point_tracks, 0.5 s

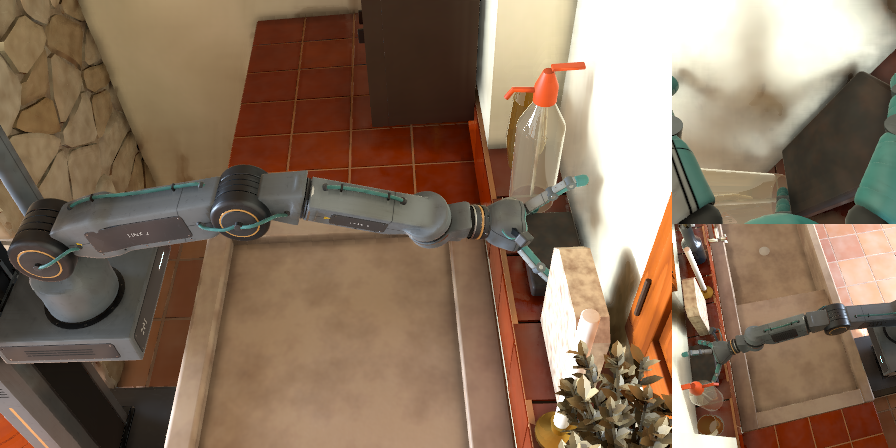R 405 4 1216, 99 4 15, -14 68 72, 142, tips 0 -109 127, 97 54 128, -97 54 128. Camera 2044, -11 -67 -73
0: (500.4, 222.5, 1.198)
1: (583.7, 192.3, 1.158)
2: (549.1, 255.5, 1.274)
3: (0.000, -0.109, 0.127)
4: (0.097, 0.054, 0.128)
5: (-0.097, 0.054, 0.128)

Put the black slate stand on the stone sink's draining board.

0: (498.7, 234.3, 1.221)
1: (580.4, 205.2, 1.181)
2: (546.6, 266.0, 1.297)
4: (0.095, 0.057, 0.128)
5: (-0.097, 0.055, 0.127)
